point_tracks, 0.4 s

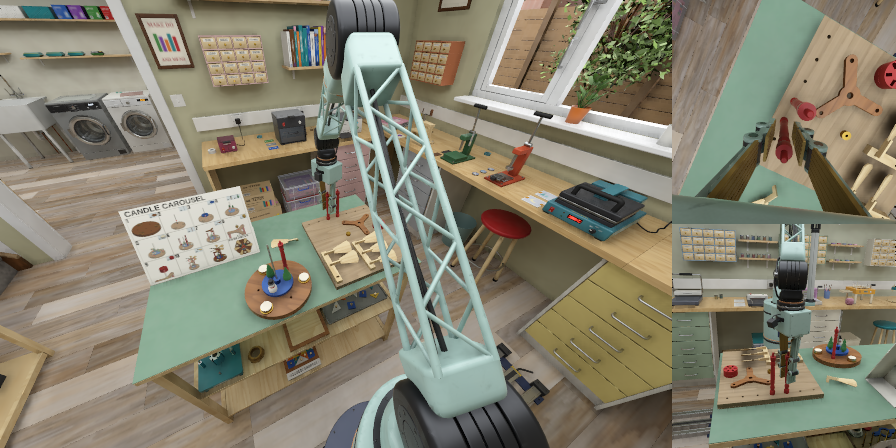R -40 -86 1113, 0 76 65, 70 46 -54, 34. Base. Camera 758, 0 -76 -65
0: (326.2, 184.7, 1.035)
1: (323.2, 203.4, 1.128)
2: (330.6, 208.0, 1.099)
base: (0.000, 0.000, 0.000)

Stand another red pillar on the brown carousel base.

0: (326.2, 184.5, 1.035)
1: (324.9, 204.4, 1.120)
2: (328.8, 206.7, 1.105)
